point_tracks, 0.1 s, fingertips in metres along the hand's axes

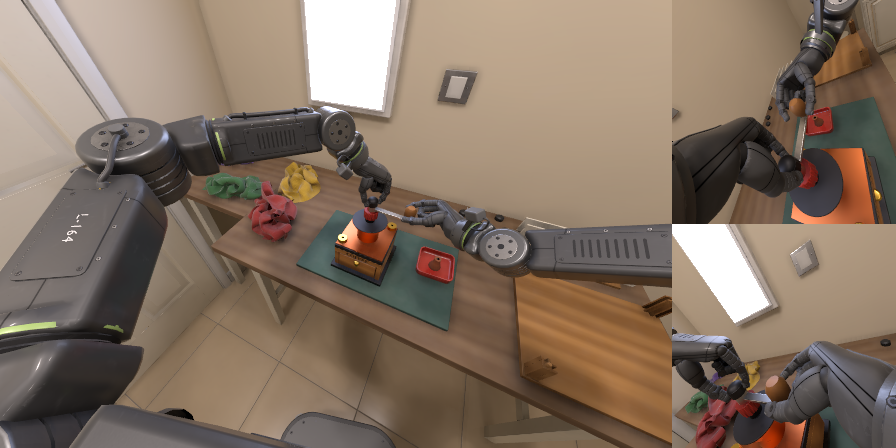R 169 -26 519, -85 -1 52, 41 -64 65, 20, tips 13 16 105, 13 61 105, 5 36 62, -8 34 56, -18 33 50. L 90 -55 540, 0 71 70, -98 14 -14, 11, tips 17 -23 104, 12 -55 106, 6 -38 53, -9 -36 47, -18 -35 43. Base. Camera 576, 0 -71 -70
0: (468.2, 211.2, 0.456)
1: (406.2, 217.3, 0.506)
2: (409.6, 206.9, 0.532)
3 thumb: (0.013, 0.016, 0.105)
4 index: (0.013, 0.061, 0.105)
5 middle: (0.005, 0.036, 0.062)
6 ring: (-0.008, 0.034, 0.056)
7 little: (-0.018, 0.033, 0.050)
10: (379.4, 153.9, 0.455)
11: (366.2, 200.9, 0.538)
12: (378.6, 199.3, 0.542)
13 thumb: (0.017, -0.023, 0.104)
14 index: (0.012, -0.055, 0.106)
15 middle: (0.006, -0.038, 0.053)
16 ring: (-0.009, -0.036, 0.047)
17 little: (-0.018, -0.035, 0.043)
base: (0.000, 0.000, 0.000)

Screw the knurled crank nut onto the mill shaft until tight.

0: (468.2, 211.2, 0.456)
1: (406.4, 216.7, 0.507)
2: (409.5, 207.3, 0.531)
3 thumb: (0.012, 0.020, 0.104)
5 middle: (0.006, 0.036, 0.062)
6 ring: (-0.009, 0.034, 0.056)
10: (379.3, 153.9, 0.455)
11: (366.2, 200.9, 0.537)
12: (378.4, 199.3, 0.542)
13 thumb: (0.017, -0.022, 0.104)
16 ring: (-0.009, -0.034, 0.048)
